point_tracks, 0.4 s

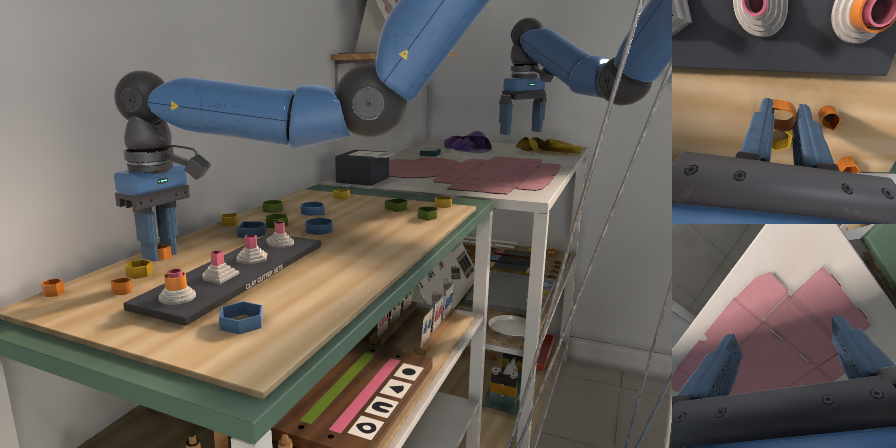R 461 -238 1438, 2 96 28, -89 15 -43, 94. L -267 37 874, 2 96 28, -59 23 -77, 24. Base. Camera 335, -2 -96 -28
0: (523.7, 77.8, 1.405)
1: (537.4, 125.8, 1.463)
2: (502.9, 129.2, 1.414)
10: (149.8, 169.5, 0.841)
11: (146.0, 251.7, 0.857)
12: (169.9, 244.0, 0.891)
base: (0.000, 0.000, 0.000)

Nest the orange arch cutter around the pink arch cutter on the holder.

0: (523.9, 77.8, 1.405)
1: (537.5, 125.8, 1.463)
2: (503.0, 129.2, 1.414)
10: (169.2, 152.7, 0.825)
11: (163.9, 234.8, 0.851)
12: (190.5, 231.2, 0.866)
